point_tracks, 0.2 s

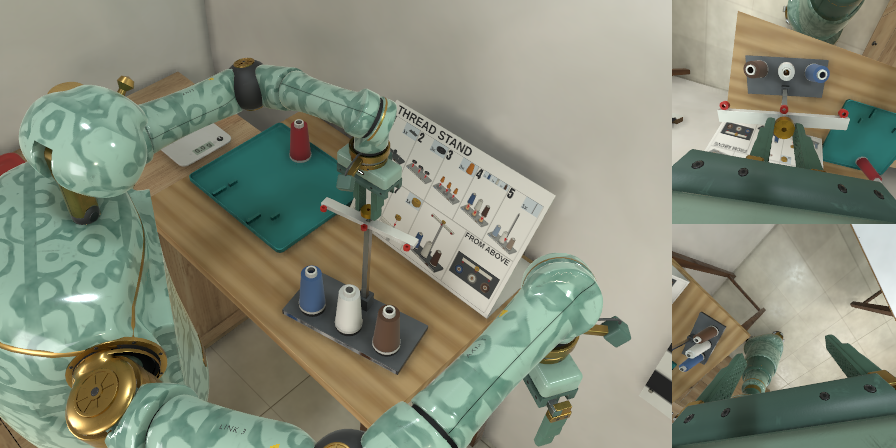R 236 217 907, -1 68 73, 29 70 -65, 110. L 59 -29 1298, 2 69 73, -74 -48 47, 26. Base. Camera 1236, 0 -68 -73
0: (541.3, 340.4, 0.819)
1: (498.1, 351.8, 0.949)
2: (545.4, 439.3, 0.865)
10: (368.3, 157.5, 1.211)
11: (357.8, 201.2, 1.309)
12: (377.0, 213.1, 1.287)
base: (0.000, 0.000, 0.000)

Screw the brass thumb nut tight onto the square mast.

0: (541.1, 340.3, 0.819)
1: (497.9, 351.6, 0.949)
2: (545.3, 439.1, 0.865)
10: (369.9, 158.4, 1.213)
11: (363.8, 205.0, 1.306)
12: (372.1, 210.2, 1.296)
